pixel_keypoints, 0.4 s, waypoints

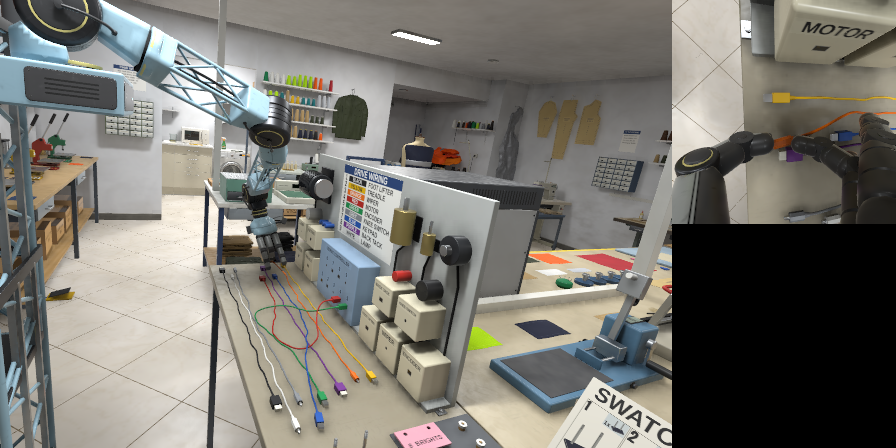R -264 141 1530, 19 97 16, 36 8 -93, 20, tips 0 -24 158, 30 105 172, 0 19 160, -30 98 175. Base. Camera 565, 11 -96 -24

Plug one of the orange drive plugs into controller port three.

R416511470423553469426555480t500505497i500500500m500493497r500500500 B500500500
